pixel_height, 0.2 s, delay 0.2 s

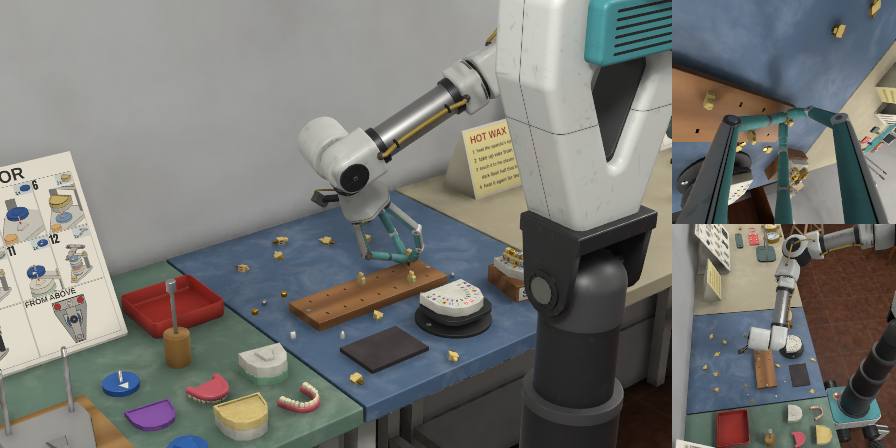R 111 833 1677, 45 83 34, 66 -56 49, 6, tips 0 -3 198, 11 5 198, -12 5 198. Base. Camera 869, 0 42 91, 100 1 0

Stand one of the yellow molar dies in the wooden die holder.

R404257033500500500494t500501499i487498495m513497495 B500500500
